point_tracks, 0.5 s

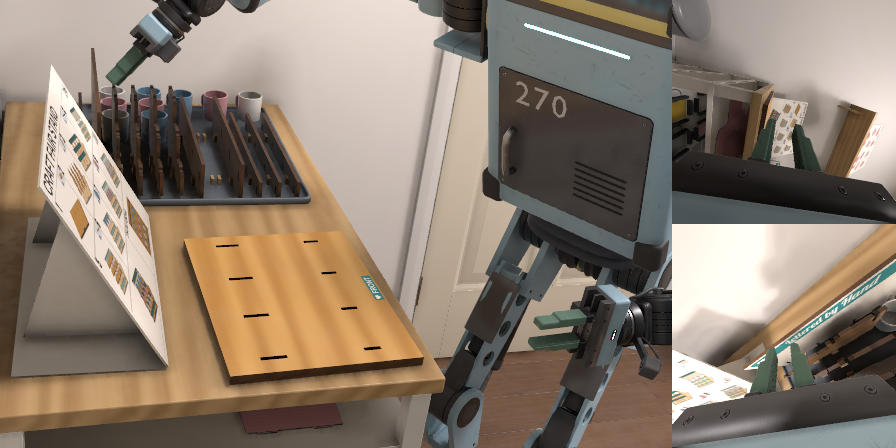R -378 -254 1534, -71 71 6, -1 -10 100, 20. L 288 152 1246, -92 6 -38, 13 -88 -46, 24. Base. Camera 724, 12 -88 -46
0: (163.9, 25.6, 1.526)
1: (112.8, 75.0, 1.514)
2: (118.2, 76.5, 1.553)
10: (610.1, 323.4, 1.291)
11: (544.5, 318.8, 1.236)
12: (537.0, 344.8, 1.256)
base: (0.000, 0.000, 0.000)

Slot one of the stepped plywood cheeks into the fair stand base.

0: (165.2, 17.5, 1.552)
1: (131.7, 76.7, 1.582)
2: (150.1, 79.8, 1.611)
10: (610.1, 323.4, 1.291)
11: (544.4, 318.9, 1.236)
12: (537.0, 344.9, 1.256)
